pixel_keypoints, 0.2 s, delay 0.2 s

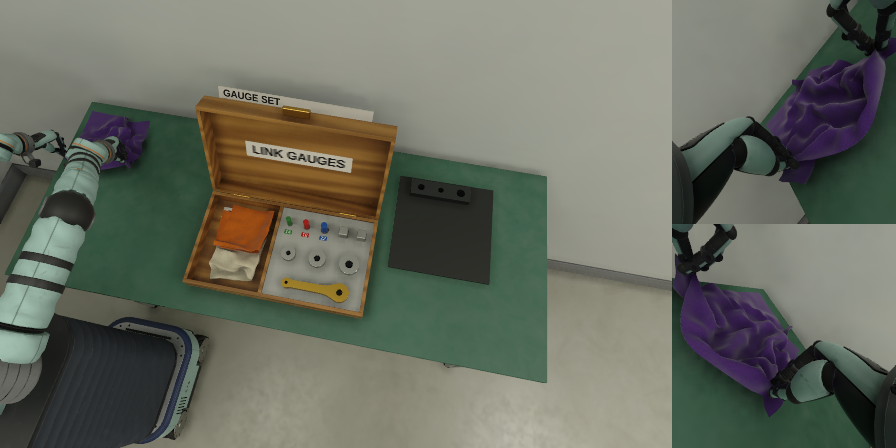R -656 -203 1205, 0 36 93, -5 -93 36, 0, tips 13 32 106, 18 41 105, 6 42 106. L -842 -223 1213, 0 36 93, -30 89 -34, 0, tips 9 -42 103, 17 -32 101, 2 -45 107. Base. Camera 1107, 0 -36 -93

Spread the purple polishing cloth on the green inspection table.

R265366498287405497287394499t503528487i498483492m499490495 L201357498227394498230386498t506479489i499506497m502511494 B500500500
